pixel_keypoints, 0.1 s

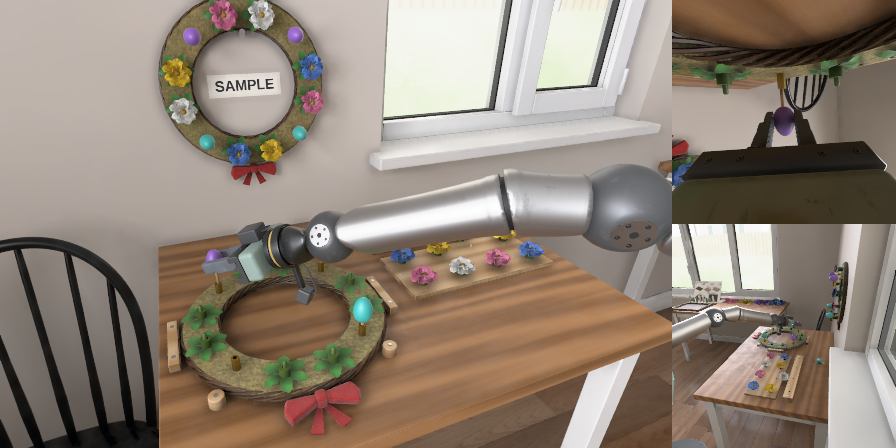R -203 64 701, -88 20 43, -32 43 -85, 28. Base. Camera 454, 0 -89 -45

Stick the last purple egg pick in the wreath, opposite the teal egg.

R438540504384554488378563520 B500500500
